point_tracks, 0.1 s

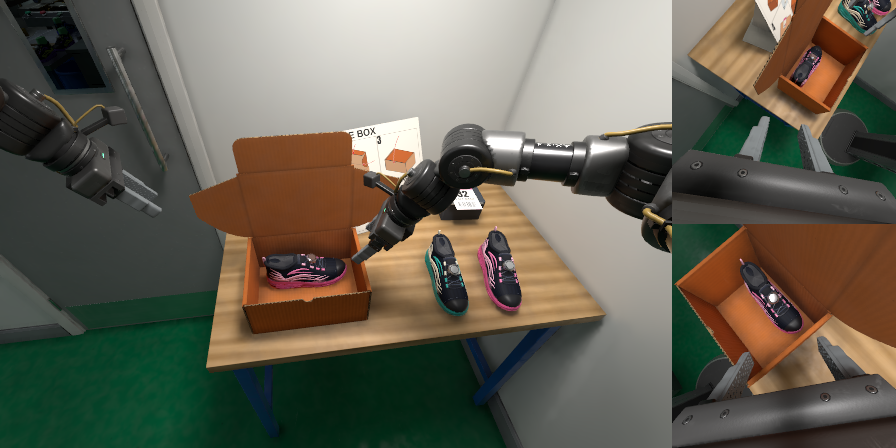R 64 39 701, -47 49 74, 36 -65 66, 88. L -338 -40 582, 41 47 78, 50 60 -62, 40. Base. Camera 695, 0 -72 -70
0: (398.1, 212.7, 0.612)
1: (356.8, 259.0, 0.665)
2: (371.5, 224.8, 0.736)
10: (81.4, 159.5, 0.488)
11: (151.4, 210.6, 0.563)
12: (146.9, 191.9, 0.601)
base: (0.000, 0.000, 0.000)

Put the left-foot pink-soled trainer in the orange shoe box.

0: (423.7, 216.9, 0.607)
1: (377.6, 258.1, 0.669)
2: (398.3, 227.1, 0.735)
10: (81.4, 159.4, 0.488)
11: (151.4, 210.4, 0.563)
12: (146.9, 191.8, 0.601)
